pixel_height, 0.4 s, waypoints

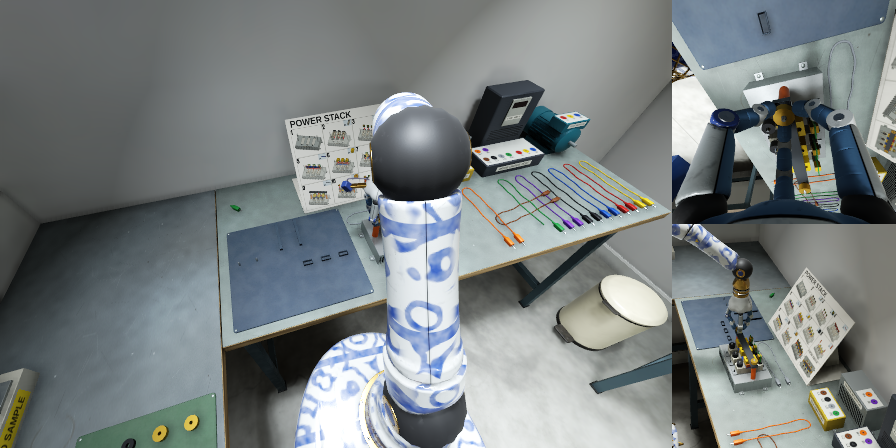R 115 564 516, 0 100 -1, 43 0 90, 22, tips 0 -19 147, 17 10 147, -16 10 147. Base. Camera 689, 0 76 65, 100 0 0

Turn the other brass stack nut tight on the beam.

R377216124500576500483t500517492i481490488m519486487 B500500500
